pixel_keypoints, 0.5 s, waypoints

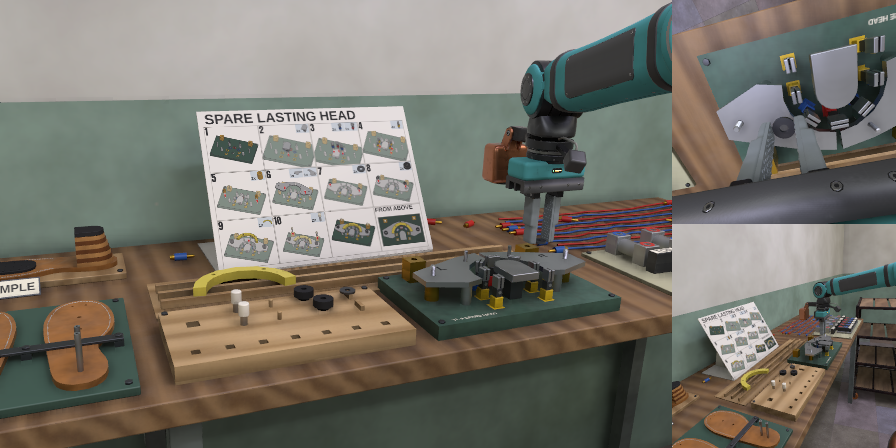R 319 16 1030, -2 96 28, -93 8 -35, 23. Base. Camera 379, 2 -96 -28

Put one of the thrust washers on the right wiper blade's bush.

R738409523733517519724519527 B500500500
